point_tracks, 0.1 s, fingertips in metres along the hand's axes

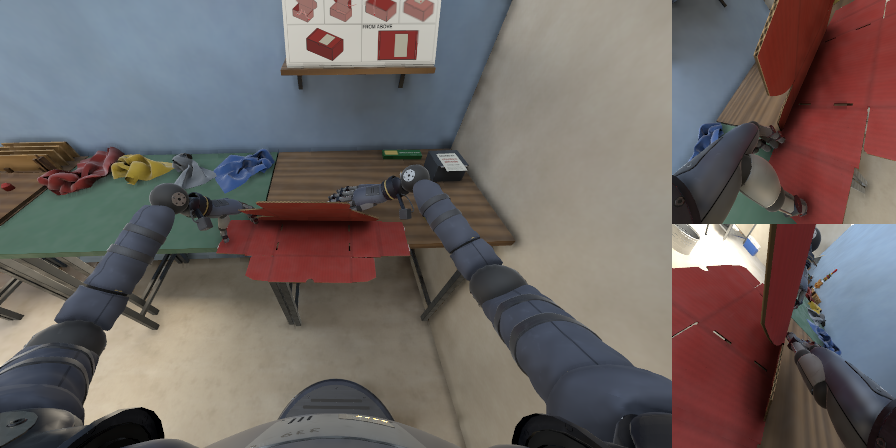R 71 -29 740, -17 50 85, -98 -18 -9, 26, tips 52 106 73, 26 141 100, 4 153 102, -17 145 97, -40 123 85. L -301 16 708, 0 64 76, -66 57 -48, 87, tips 15 4 124, 21 -98 125, 4 -97 125, -12 -98 122, -28 -99 105. Base. Head 1 49. Camera 1426, 0 -66 -75
0: (366.9, 192.0, 0.637)
1: (363.1, 215.6, 0.742)
2: (349.6, 213.1, 0.738)
3 thumb: (0.052, 0.106, 0.073)
4 index: (0.026, 0.141, 0.100)
5 middle: (0.004, 0.153, 0.102)
6 ring: (-0.017, 0.145, 0.097)
7 little: (-0.040, 0.123, 0.085)
10: (225.6, 200.8, 0.616)
11: (224.5, 238.4, 0.682)
12: (253.9, 218.6, 0.733)
13 thumb: (0.015, 0.004, 0.124)
14 index: (0.021, -0.098, 0.125)
15 middle: (0.004, -0.097, 0.125)
16 ring: (-0.012, -0.098, 0.122)
17 little: (-0.028, -0.099, 0.105)
base: (0.000, 0.000, 0.000)
head: (0.012, 0.850)

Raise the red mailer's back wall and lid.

0: (365.6, 198.8, 0.646)
1: (362.7, 220.8, 0.751)
2: (348.9, 218.2, 0.748)
3 thumb: (0.055, 0.105, 0.074)
4 index: (0.027, 0.143, 0.098)
6 ring: (-0.018, 0.144, 0.098)
10: (228.9, 206.8, 0.636)
11: (227.3, 243.3, 0.700)
12: (256.3, 223.8, 0.752)
13 thumb: (0.017, -0.002, 0.125)
15 middle: (0.003, -0.111, 0.124)
17 little: (-0.028, -0.098, 0.105)
head: (0.009, 0.850)
